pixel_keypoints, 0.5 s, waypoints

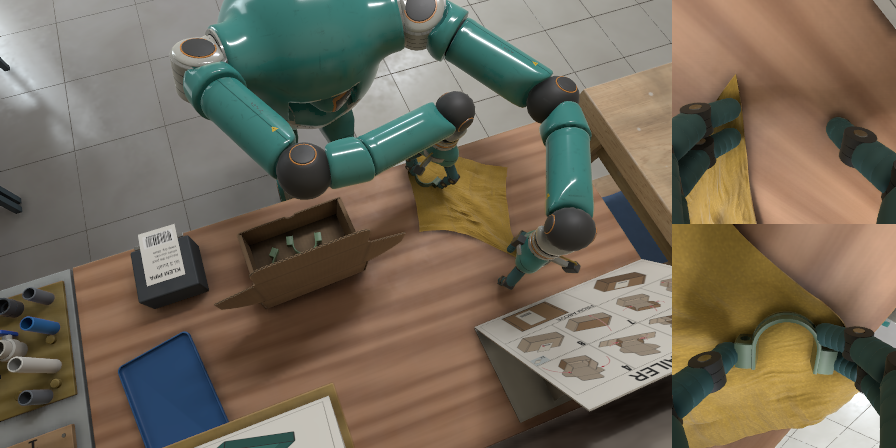R 215 -117 952, 0 37 93, -79 -56 23, 58, tips 0 -40 145, 12 29 146, -12 41 147. L 379 91 879, -1 35 94, -51 80 -31, 60, tips 0 39 146, 12 -38 146, -12 -39 146. Base. Camera 1646, 1 -36 -93

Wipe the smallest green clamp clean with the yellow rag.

R612397463611443474584429463t500535491i500483495m500472495 L690543518657591514671542517t500501500i500502502m500497502 B499500500
